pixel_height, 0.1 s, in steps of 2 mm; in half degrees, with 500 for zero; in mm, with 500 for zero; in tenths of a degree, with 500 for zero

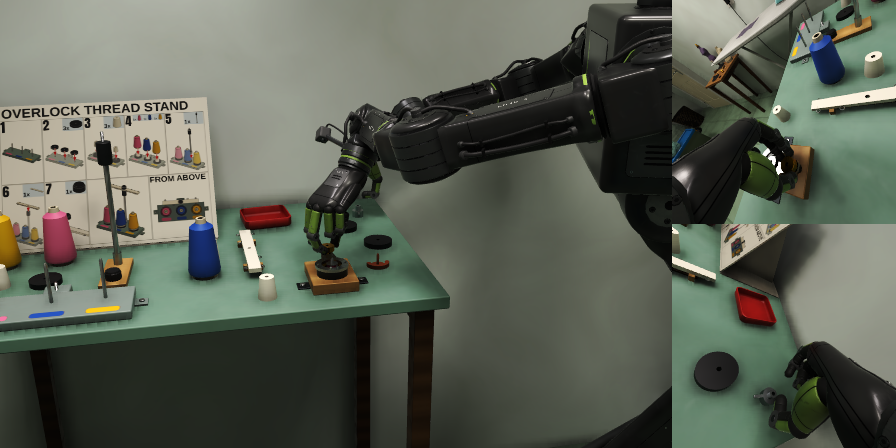R 37 491 1513, -8 100 3, -91 -9 42, 15, tips 17 26 106, 17 68 108, 6 43 74, -10 40 66, -21 39 60. L -22 473 1197, 0 100 1, 67 0 75, 20, tips 14 -29 124, 24 -63 126, 7 -65 125, -10 -40 66, -22 -39 59. Base. Camera 1332, 0 34 94, 100 1 0

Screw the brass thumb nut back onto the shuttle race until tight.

R355197421500500500499t500500501i500499501m500500500l500500500 L327242429500479500485t500496500i499501499m500501499r500500500l501500499 B500500500
